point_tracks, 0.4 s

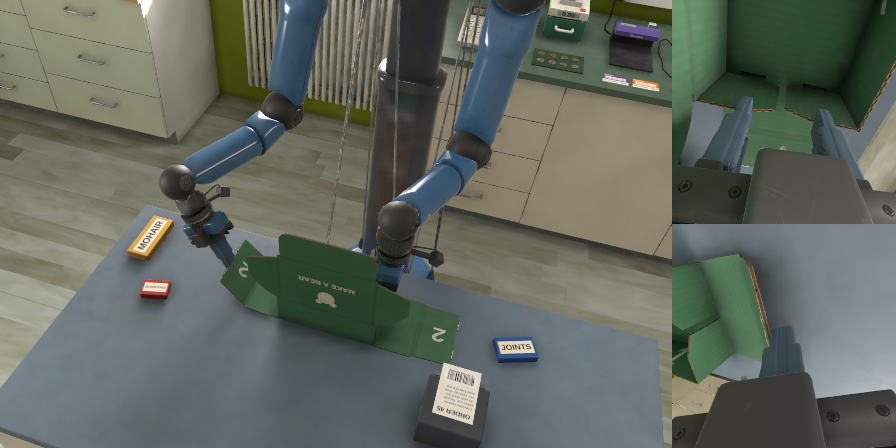R -244 83 1419, 41 76 50, -85 12 51, 0. L 109 154 1331, -4 72 70, 29 -66 69, 57. Base. Camera 1133, 4 -71 -71
0: (201.5, 219.0, 1.359)
1: (231.7, 258.7, 1.414)
2: (225.1, 259.5, 1.424)
10: (391.5, 256.5, 1.248)
11: (389.9, 281.4, 1.358)
12: (381.4, 307.9, 1.305)
base: (0.000, 0.000, 0.000)

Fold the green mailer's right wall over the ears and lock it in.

0: (246.0, 202.3, 1.294)
1: (270.1, 250.3, 1.349)
2: (242.4, 246.7, 1.371)
10: (391.1, 261.4, 1.256)
11: (389.8, 284.6, 1.368)
12: (380.9, 312.2, 1.314)
